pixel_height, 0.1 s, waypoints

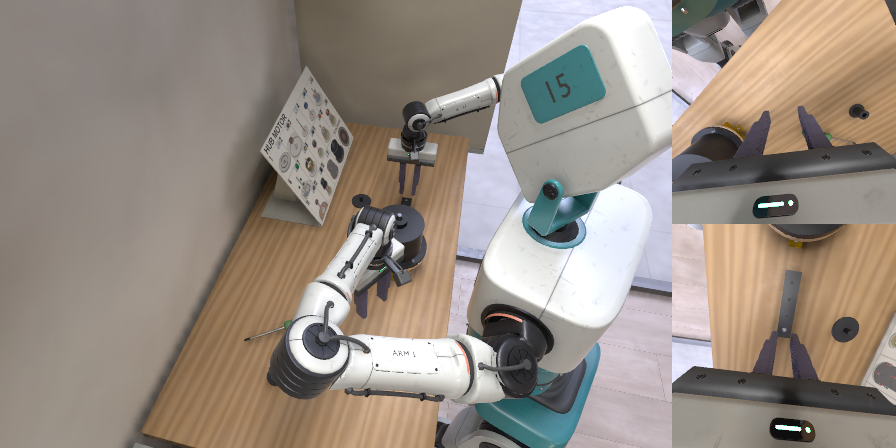R 176 993 999, 0 100 -1, -97 0 24, 24. L 45 891 548, 0 100 0, -74 0 -67, 52. Base. Camera 1052, -3 75 66, 100 4 0

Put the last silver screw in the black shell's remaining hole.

R407189056500500500500 L371302161501500501500 B500500500
